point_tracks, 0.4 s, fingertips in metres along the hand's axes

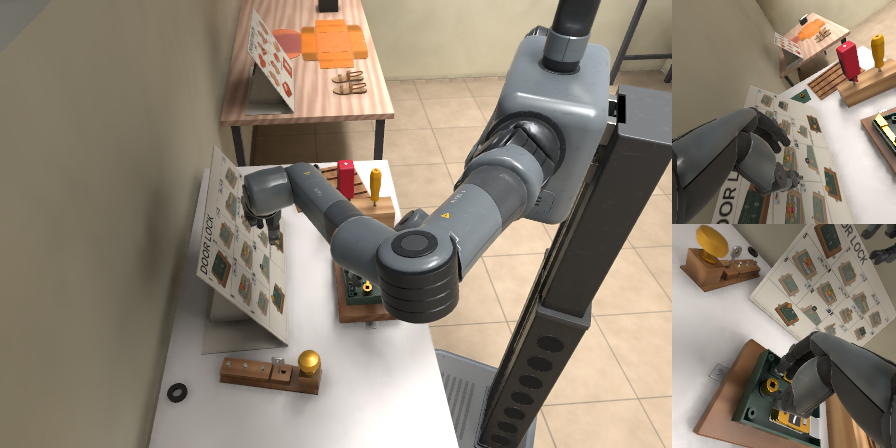R 77 136 1198, 6 60 80, -99 -4 10, 28, tips 17 25 123, 26 69 125, 6 70 125, -13 40 66. L -143 13 1052, 0 72 69, 38 64 -67, 38, tips 17 -20 124, 26 -74 125, 6 -74 124, -13 -40 67. Base. Camera 1005, -1 -73 -69
0: (366.5, 251.9, 1.102)
1: (376.8, 279.8, 1.196)
2: (356.9, 278.8, 1.201)
3 thumb: (0.017, 0.025, 0.123)
4 index: (0.026, 0.069, 0.125)
5 middle: (0.006, 0.070, 0.125)
6 ring: (-0.013, 0.040, 0.066)
10: (262.1, 185.1, 0.969)
11: (271.7, 238.0, 1.033)
12: (263.8, 220.4, 1.071)
13 thumb: (0.017, -0.020, 0.124)
14 index: (0.026, -0.074, 0.125)
15 middle: (0.006, -0.074, 0.124)
16 ring: (-0.013, -0.040, 0.067)
base: (0.000, 0.000, 0.000)

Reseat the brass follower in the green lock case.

0: (367.0, 254.0, 1.109)
1: (377.2, 282.0, 1.202)
2: (357.1, 280.9, 1.206)
3 thumb: (0.017, 0.024, 0.124)
4 index: (0.025, 0.069, 0.125)
5 middle: (0.006, 0.069, 0.124)
6 ring: (-0.013, 0.040, 0.067)
10: (261.9, 185.2, 0.969)
11: (271.6, 238.1, 1.033)
12: (263.7, 220.4, 1.071)
15 middle: (0.006, -0.073, 0.124)
16 ring: (-0.013, -0.041, 0.067)
